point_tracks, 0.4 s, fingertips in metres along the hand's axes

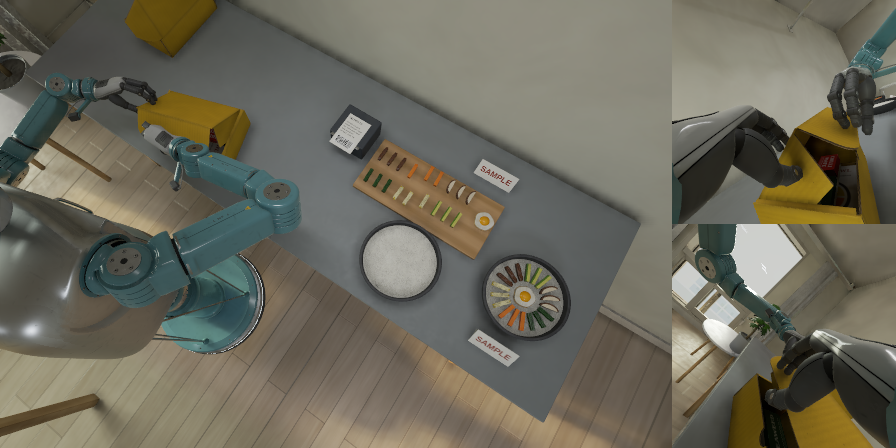R -502 -235 1040, -39 -13 91, -70 -61 -38, 35, tips 15 22 124, 21 72 126, 4 72 125. L -552 -349 1070, 74 36 57, -67 46 59, 35, tips 14 -21 125, 21 -70 125, 4 -72 125. Base. Camera 1066, -5 -26 -96
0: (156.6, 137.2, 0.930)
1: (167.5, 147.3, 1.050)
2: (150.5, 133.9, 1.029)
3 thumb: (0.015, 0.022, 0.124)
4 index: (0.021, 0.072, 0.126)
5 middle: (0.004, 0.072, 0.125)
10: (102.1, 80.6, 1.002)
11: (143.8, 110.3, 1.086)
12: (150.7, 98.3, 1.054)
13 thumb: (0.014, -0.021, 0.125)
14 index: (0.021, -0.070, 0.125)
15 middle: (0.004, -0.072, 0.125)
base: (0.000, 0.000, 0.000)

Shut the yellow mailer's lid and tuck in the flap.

0: (167.8, 135.6, 0.971)
1: (177.2, 145.6, 1.091)
2: (161.0, 132.6, 1.070)
10: (103.1, 89.5, 1.010)
11: (146.6, 113.4, 1.096)
12: (150.9, 106.0, 1.070)
13 thumb: (0.015, -0.025, 0.125)
14 index: (0.021, -0.068, 0.125)
